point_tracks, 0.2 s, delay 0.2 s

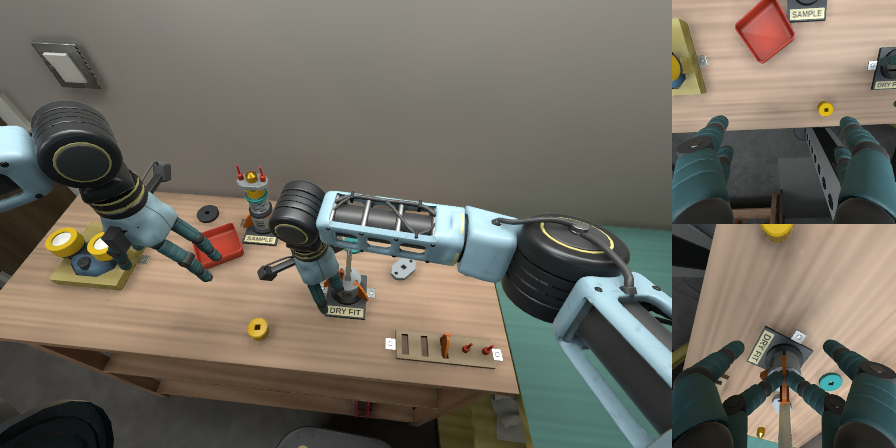R -26 111 599, 10 57 82, -42 -72 55, 81, tips 18 -49 131, 19 49 131, -19 8 128, -19 -7 128. L -261 55 491, 0 61 79, 99 12 -9, 112, tips 19 66 131, 19 -66 131, -19 -66 131, -19 66 131. Base. Camera 1482, 0 -61 -79
0: (310.7, 249.8, 0.501)
1: (332.2, 303.7, 0.571)
2: (311.3, 260.0, 0.627)
3: (0.018, -0.049, 0.131)
4: (0.019, 0.049, 0.131)
5: (-0.019, 0.008, 0.128)
6: (-0.019, -0.007, 0.128)
10: (128.9, 208.3, 0.396)
11: (208.6, 263.7, 0.485)
12: (129.8, 252.5, 0.497)
13: (0.019, 0.066, 0.131)
14: (0.019, -0.066, 0.131)
15: (-0.019, -0.066, 0.131)
16: (-0.019, 0.066, 0.131)
base: (0.000, 0.000, 0.000)

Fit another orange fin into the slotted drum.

0: (312.1, 251.7, 0.508)
1: (333.1, 304.7, 0.578)
2: (312.3, 261.5, 0.634)
4: (0.019, 0.048, 0.131)
5: (-0.019, -0.008, 0.119)
6: (-0.019, 0.008, 0.120)
10: (128.9, 208.4, 0.396)
11: (208.6, 263.7, 0.485)
12: (129.8, 252.5, 0.497)
